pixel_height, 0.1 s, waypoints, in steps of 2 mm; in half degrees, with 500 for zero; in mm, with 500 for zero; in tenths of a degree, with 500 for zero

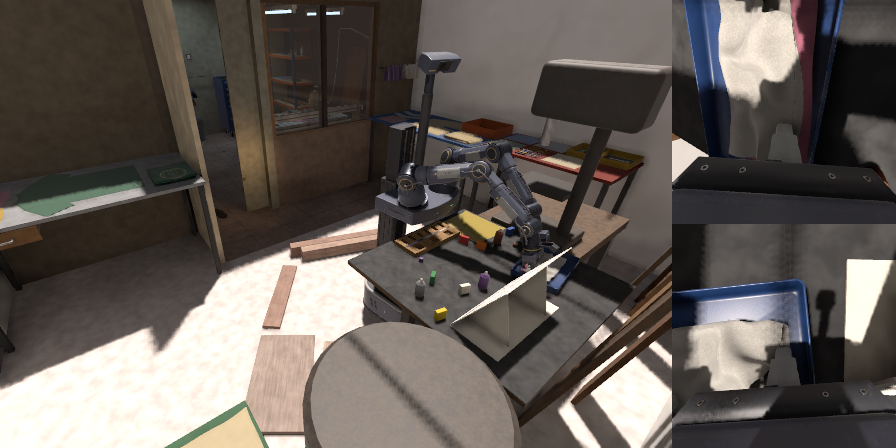R 857 934 1137, 24 94 -26, -73 0 -68, 0. L 944 934 1288, 26 92 -29, -63 39 68, 0. Base. Camera 1759, 0 51 86, 100 0 0

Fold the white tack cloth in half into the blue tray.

R534275413 L536255412500500500501 B501501500
